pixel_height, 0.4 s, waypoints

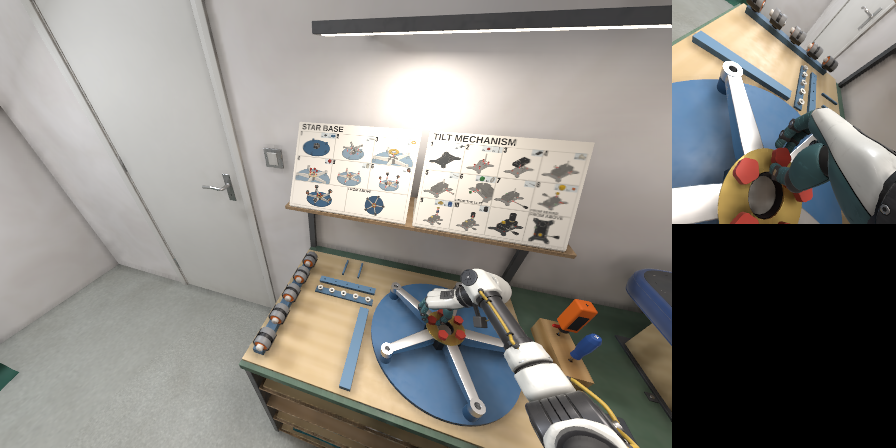R 313 703 446, 0 100 0, -90 0 44, 21, tips 16 30 124, 23 65 125, 6 66 124, -10 40 65, -21 39 58. Base. Head -13 35. Camera 816, 0 58 81, 100 0 0

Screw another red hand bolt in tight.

R432319115500572500483t501523492i499490497m499490496r500500496l501501496 B500500500
